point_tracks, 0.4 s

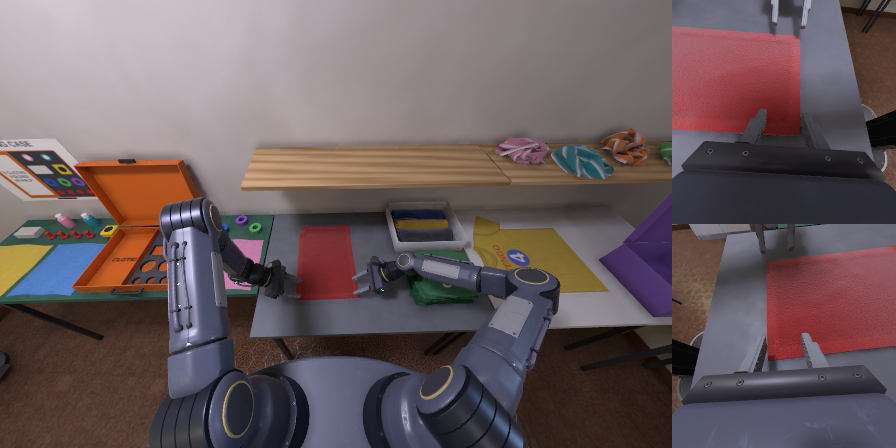R 79 236 860, -74 46 48, -4 -75 66, 50. L -146 244 853, 74 43 52, 4 74 -67, 50. Base. Head 0 48. Camera 843, 0 -67 -74
0: (382.0, 273.2, 0.802)
1: (356.5, 293.1, 0.837)
2: (354.8, 276.1, 0.883)
10: (268.5, 277.7, 0.791)
11: (296.0, 295.9, 0.830)
12: (297.4, 278.8, 0.877)
base: (0.000, 0.000, 0.000)
head: (0.002, 0.837)

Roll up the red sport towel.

0: (382.0, 275.9, 0.820)
1: (357.3, 295.6, 0.853)
2: (355.3, 278.9, 0.900)
10: (269.3, 281.1, 0.806)
11: (296.4, 298.6, 0.846)
12: (297.6, 281.6, 0.892)
head: (0.005, 0.836)
